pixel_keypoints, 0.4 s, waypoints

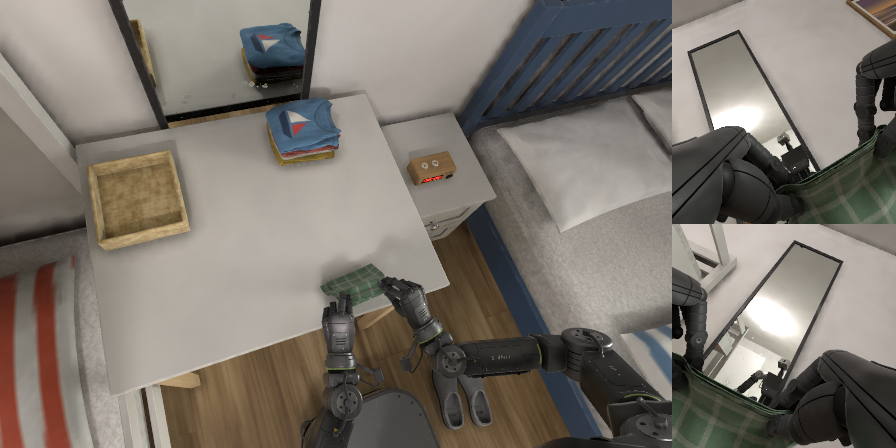R 107 137 900, -65 -45 61, -3 -79 -62, 0, tips 12 32 106, 20 41 105, 6 43 106, -8 36 47, -18 35 43. L 18 162 877, -2 -61 79, 3 79 61, 0, tips 13 -29 106, 21 -39 105, 6 -38 105, -9 -36 47, -18 -35 43. Base. Camera 1748, 15 -39 -91

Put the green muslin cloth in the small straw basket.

R589603464544569475545554472t503521492i498492497m498490495r500500500l500500500 L506644462505586472504575473t500480493i497508497m498507496r500500500l501501501 B500500500
